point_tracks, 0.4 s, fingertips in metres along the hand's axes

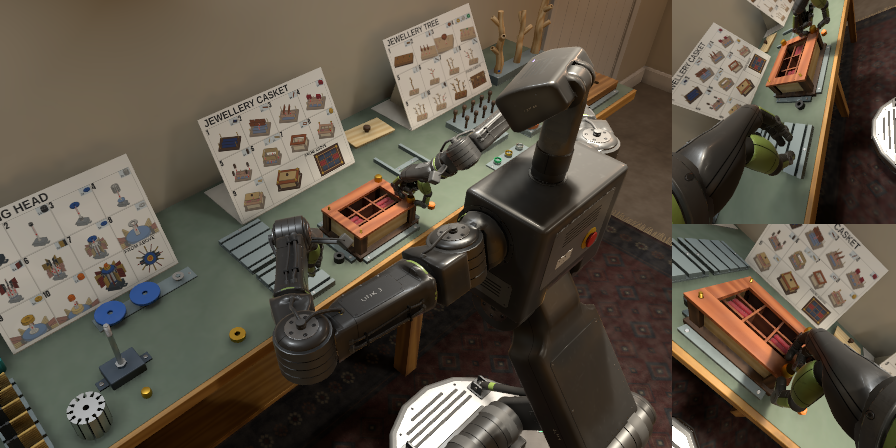R 193 -56 1627, -8 76 64, -82 -42 40, 16, tips 17 25 106, 17 69 108, 6 43 74, -10 40 66, -21 39 60. L -51 97 1392, 2 74 67, -13 66 -74, 13, tips 15 -33 124, 23 -61 125, 6 -61 126, -9 -40 66, -21 -39 59. Base. Camera 1125, -1 -75 -67
0: (415.9, 164.1, 1.550)
1: (414.2, 204.5, 1.620)
2: (402.4, 199.0, 1.634)
3 thumb: (0.017, 0.025, 0.106)
4 index: (0.017, 0.069, 0.108)
5 middle: (0.006, 0.043, 0.074)
6 ring: (-0.010, 0.040, 0.066)
7 little: (-0.021, 0.039, 0.060)
10: (309.5, 226.5, 1.312)
11: (311.0, 271.4, 1.379)
12: (313.4, 260.8, 1.404)
13 thumb: (0.015, -0.033, 0.124)
14 index: (0.023, -0.061, 0.125)
15 middle: (0.006, -0.061, 0.126)
16 ring: (-0.009, -0.040, 0.066)
17 little: (-0.021, -0.039, 0.059)
base: (0.000, 0.000, 0.000)

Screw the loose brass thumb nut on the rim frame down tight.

0: (418.0, 161.9, 1.556)
1: (416.1, 202.3, 1.626)
2: (404.5, 196.8, 1.640)
5 middle: (0.006, 0.043, 0.075)
7 little: (-0.021, 0.039, 0.059)
10: (309.7, 226.4, 1.312)
11: (311.1, 271.3, 1.379)
12: (313.5, 260.7, 1.404)
13 thumb: (0.015, -0.032, 0.124)
14 index: (0.024, -0.062, 0.126)
17 little: (-0.021, -0.040, 0.059)
